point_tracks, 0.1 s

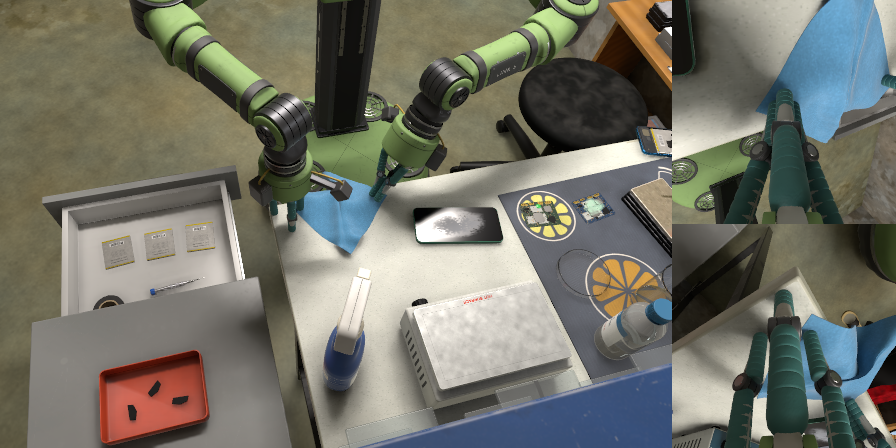R -83 -19 913, -4 53 85, -25 -83 50, 40. L 76 -56 941, -41 70 58, -65 22 -73, 2. Camera 1051, 5 -51 -86
0: (285.1, 170.0, 0.812)
1: (291.2, 226.2, 0.898)
2: (284.2, 198.3, 0.928)
10: (409.9, 139.3, 0.872)
11: (373.6, 193.3, 0.934)
12: (380.7, 191.2, 0.949)

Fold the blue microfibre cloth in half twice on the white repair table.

0: (284.9, 173.0, 0.811)
1: (290.9, 228.9, 0.898)
2: (283.9, 200.8, 0.928)
10: (413.7, 141.4, 0.875)
11: (377.6, 194.8, 0.938)
12: (384.2, 192.8, 0.952)
